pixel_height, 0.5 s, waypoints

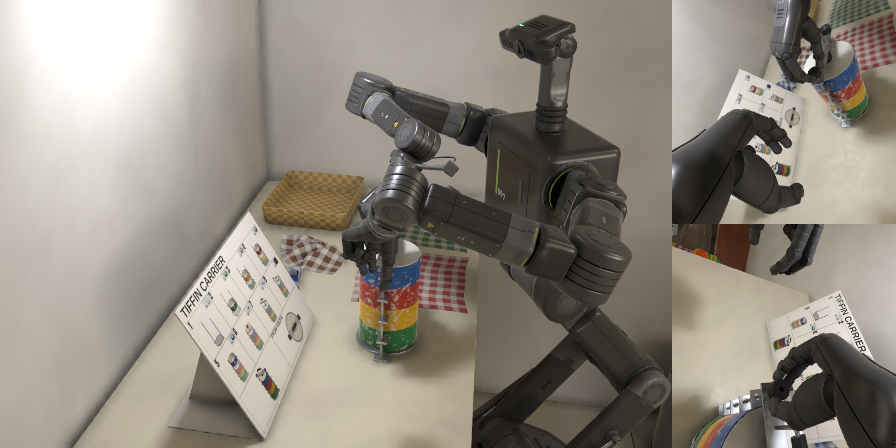R 97 679 1277, 0 100 0, -72 0 -69, 18, tips 15 29 124, 23 62 125, 6 62 125, -10 43 56, -22 42 50. L 69 631 1082, 0 100 0, 40 0 -92, 45, tips 15 -17 124, 24 -77 126, 6 -77 125, -10 -40 66, -22 -39 60. Base. Camera 954, 0 44 90, 100 0 0

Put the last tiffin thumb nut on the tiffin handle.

R384248269500500500485t502515496i499494498m500495498r499500501l500500500 L375274323500500500501t500501499i500500500m501500500r500500500l500500500 B500500500
